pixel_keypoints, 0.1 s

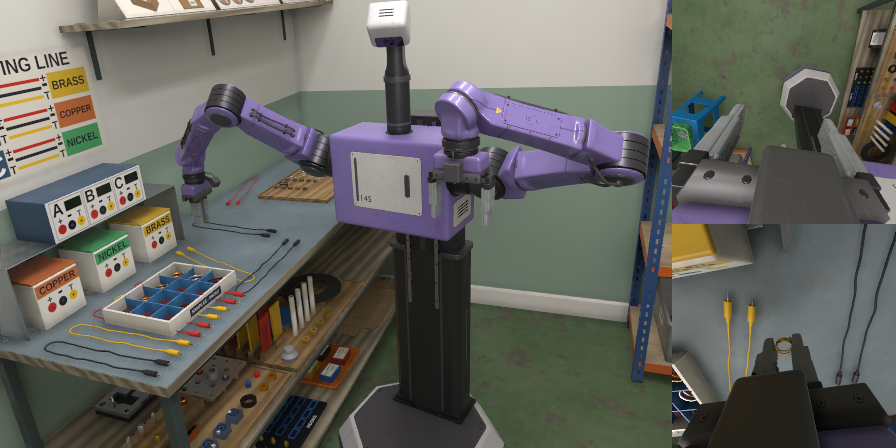R -428 -18 1805, 8 92 38, 36 -38 85, 21. L 244 -20 1106, 8 93 37, -82 -15 55, 94. Base. Camera 714, -8 -92 -37

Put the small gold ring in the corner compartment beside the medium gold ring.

R348448464353505470357501460 L623395500 B500500500
